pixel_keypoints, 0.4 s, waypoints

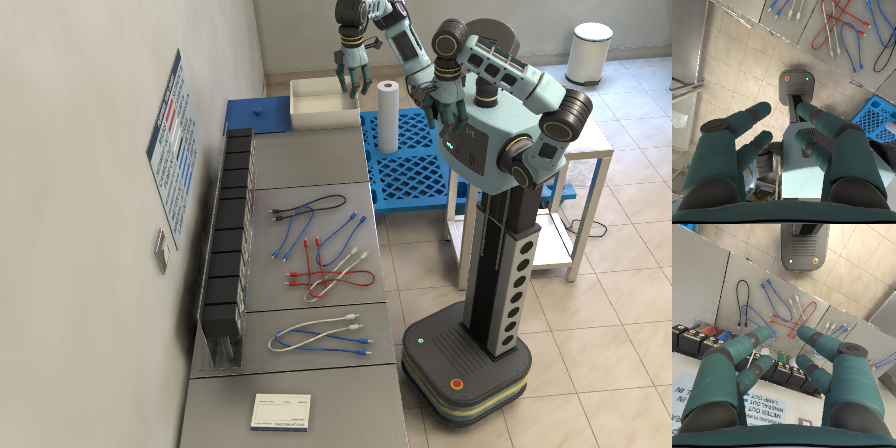R 50 -377 1729, 6 75 66, 48 56 -67, 26, tips 19 -21 131, 19 21 131, -19 21 131, -19 -21 131. L 256 -233 1479, 6 74 67, -48 -56 67, 26, tips 19 21 131, 19 -21 131, -19 -21 131, -19 21 131. Base. Camera 2325, -6 -74 -67

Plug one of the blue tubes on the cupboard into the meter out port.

R515237500512291501522303498t500500500i500501499m500501499r500500500 L609285500600346500612359500t500500501i500500500m500500500r500500500 B496431580
